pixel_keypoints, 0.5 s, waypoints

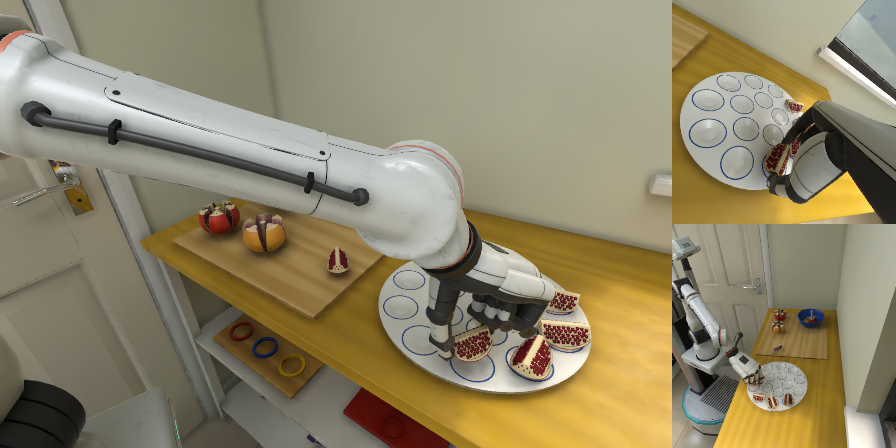R 186 155 493, 7 87 48, 88 -29 39, 37, tips 21 27 176, 21 107 178, 9 64 89, -15 60 80, -31 59 72. Base. Camera 452, -9 -87 -48

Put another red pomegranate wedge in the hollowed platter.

R645587509621701507648675506t500500500i500500500m500499501r500500500l501500500 B500500500
